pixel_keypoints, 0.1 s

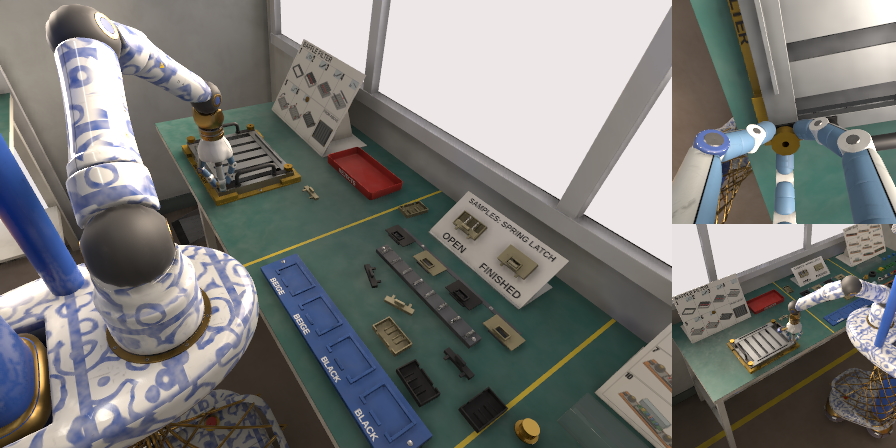R -326 -115 1060, -6 74 66, 99 13 -7, 21, tips 0 -18 146, 17 9 146, -16 10 146. Base. Camera 677, 6 -75 -66

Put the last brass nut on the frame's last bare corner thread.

R378383501377438501393440501t500498500i501500500m499500500 B500500500
